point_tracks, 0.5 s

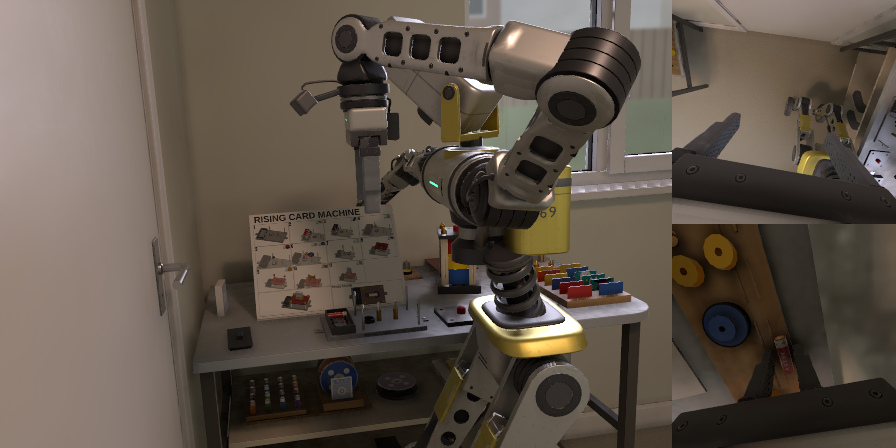R 115 148 1885, 6 98 19, -10 -19 98, 26. L 44 -37 780, 5 98 19, -4 -19 98, 110. Base. Camera 1293, -6 -98 -19
0: (367.8, 232.2, 1.862)
1: (370.5, 269.1, 1.863)
2: (368.3, 265.5, 1.908)
10: (363.0, 108.0, 0.758)
11: (362.8, 190.2, 0.844)
12: (371.8, 203.5, 0.717)
base: (0.000, 0.000, 0.000)

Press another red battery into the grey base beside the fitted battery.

0: (367.7, 232.2, 1.862)
1: (369.8, 268.0, 1.876)
2: (368.9, 266.4, 1.895)
